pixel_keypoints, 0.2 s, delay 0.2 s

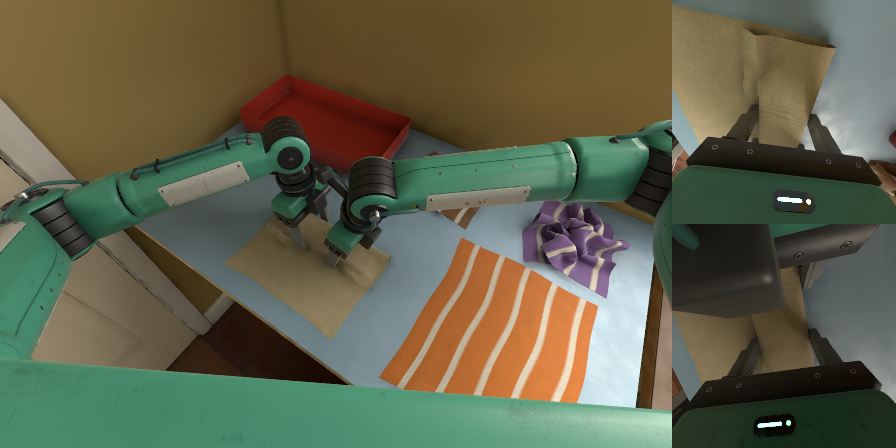R 15 46 652, -18 47 87, 58 -66 48, 73. L -48 11 675, 16 66 73, 58 -66 47, 73. Base. Head 4 54. Camera 572, 0 -58 -81

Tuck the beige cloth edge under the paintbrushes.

R523487505496554506520509502 L464439505490483502465525506 B500500500
